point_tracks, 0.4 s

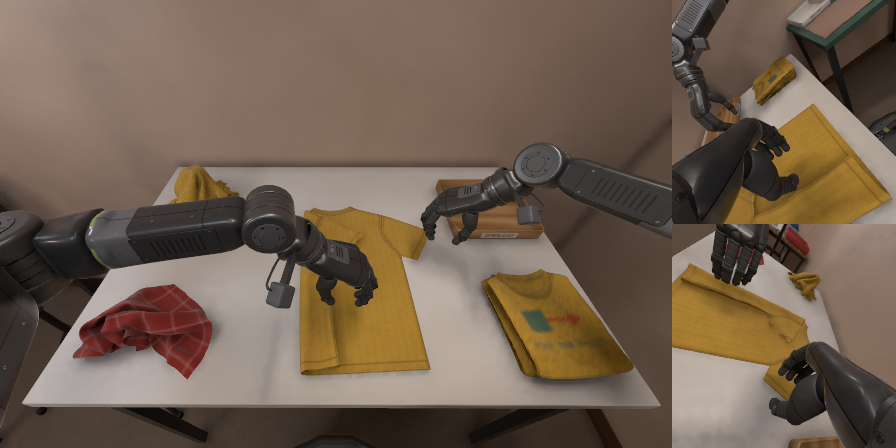R 234 27 620, 0 70 71, -94 -25 24, 35, tips 15 21 124, 21 72 125, 4 72 125, -12 72 122, -28 74 109. L 16 135 515, 0 69 72, -100 4 -4, 35, tips 15 -22 125, 21 -72 125, 4 -72 125, -12 -72 122, -28 -74 109. Base. Head 0 42. Camera 1347, 0 -69 -72
0: (460.5, 192.6, 0.534)
1: (456.2, 238.9, 0.613)
2: (430.0, 232.2, 0.626)
3: (0.015, 0.021, 0.124)
4: (0.021, 0.072, 0.125)
5: (0.004, 0.072, 0.125)
6: (-0.012, 0.072, 0.122)
7: (-0.028, 0.074, 0.109)
10: (346.0, 257.7, 0.429)
11: (328.8, 298.6, 0.514)
12: (359.3, 297.2, 0.516)
13: (0.015, -0.022, 0.125)
14: (0.021, -0.072, 0.125)
15: (0.004, -0.072, 0.125)
16: (-0.012, -0.072, 0.122)
17: (-0.028, -0.074, 0.109)
base: (0.000, 0.000, 0.000)
head: (0.000, 0.732)

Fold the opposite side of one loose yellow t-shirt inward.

0: (446.1, 185.6, 0.581)
1: (443.4, 229.6, 0.660)
2: (419.6, 222.1, 0.676)
4: (0.021, 0.071, 0.126)
5: (0.004, 0.071, 0.125)
7: (-0.028, 0.075, 0.109)
10: (390.2, 289.1, 0.415)
11: (365.0, 325.9, 0.500)
12: (396.3, 324.3, 0.502)
13: (0.015, -0.021, 0.125)
16: (-0.012, -0.073, 0.122)
17: (-0.028, -0.075, 0.109)
head: (-0.003, 0.731)
